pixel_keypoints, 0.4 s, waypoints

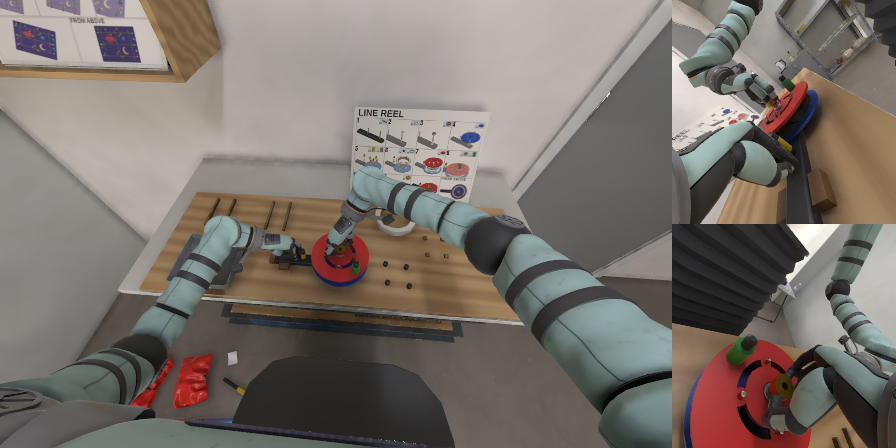R 9 74 670, 0 61 79, -78 49 -38, 12, tips 16 21 91, 14 56 92, 5 36 55. L -122 93 709, 29 54 79, -94 31 13, 0, tips 12 -40 102, 19 -42 106, 4 -41 103. Base. Camera 657, -1 -61 -79

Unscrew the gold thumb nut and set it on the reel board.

R502495491505532490500539495t499506498i501493498m500501498 L438521519455552516460549516t502497499i498507497m500503500 B500500500
